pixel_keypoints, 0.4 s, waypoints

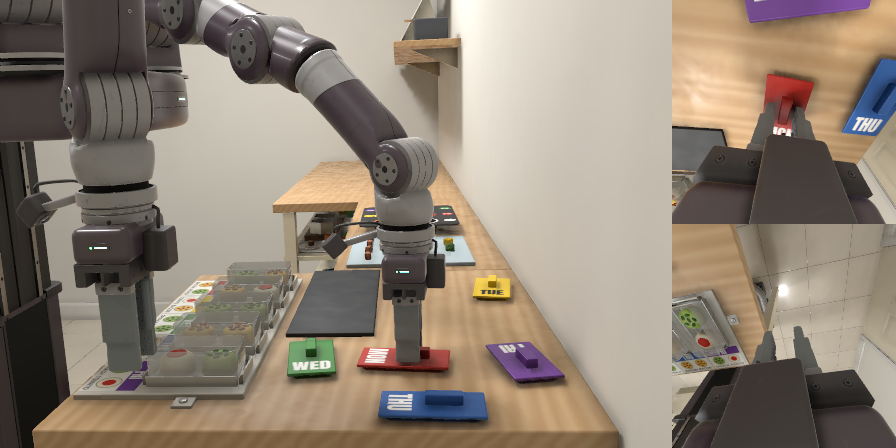R -189 116 631, 4 98 19, -9 19 -98, 28. L 91 151 841, 5 98 18, -19 19 -96, 28. Base. Camera 330, -4 -98 -18

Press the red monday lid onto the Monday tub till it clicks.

R285496500307671500287700500 L569540500571687511573674490 B500500500
